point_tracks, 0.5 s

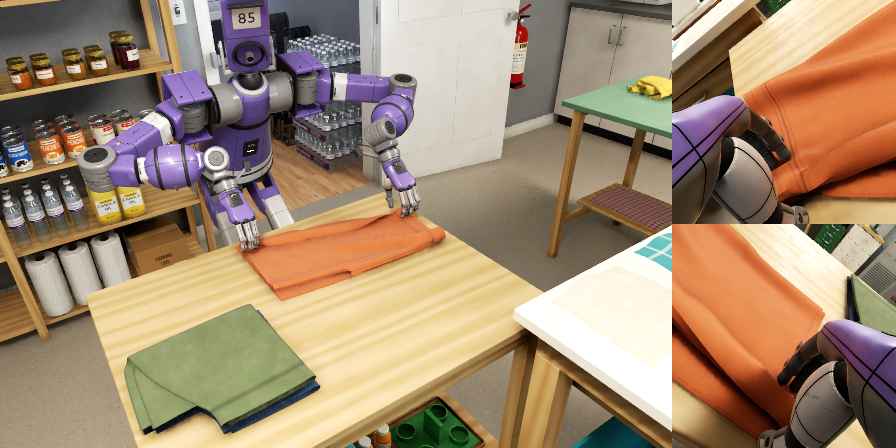R -236 42 1431, 4 85 52, 53 42 -74, 47, tips 15 16 124, 21 78 125, 4 78 125, -12 79 122. L 177 -44 1535, 5 86 52, -53 -42 74, 48, tips 15 -16 124, 21 -78 125, 4 -78 125, -12 -79 121. Base. Camera 1590, -5 -86 -51
0: (240.6, 199.4, 1.369)
1: (241.7, 233.3, 1.456)
2: (251.9, 244.5, 1.406)
3: (0.015, 0.016, 0.124)
4: (0.021, 0.078, 0.125)
5: (0.004, 0.078, 0.125)
6: (-0.012, 0.079, 0.122)
10: (397.3, 169.5, 1.473)
11: (389.6, 202.9, 1.560)
12: (404.1, 212.3, 1.510)
13: (0.015, -0.016, 0.124)
14: (0.021, -0.078, 0.125)
15: (0.004, -0.078, 0.125)
16: (-0.012, -0.079, 0.121)
base: (0.000, 0.000, 0.000)

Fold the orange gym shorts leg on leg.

0: (244.8, 194.4, 1.363)
1: (243.3, 226.3, 1.462)
2: (258.6, 242.6, 1.389)
3: (0.015, 0.000, 0.124)
4: (0.021, 0.094, 0.125)
5: (0.004, 0.094, 0.125)
6: (-0.012, 0.095, 0.122)
10: (383.0, 164.0, 1.450)
11: (371.8, 195.5, 1.552)
12: (394.9, 210.6, 1.471)
13: (0.015, 0.005, 0.124)
14: (0.021, -0.099, 0.126)
15: (0.004, -0.099, 0.125)
16: (-0.012, -0.100, 0.121)
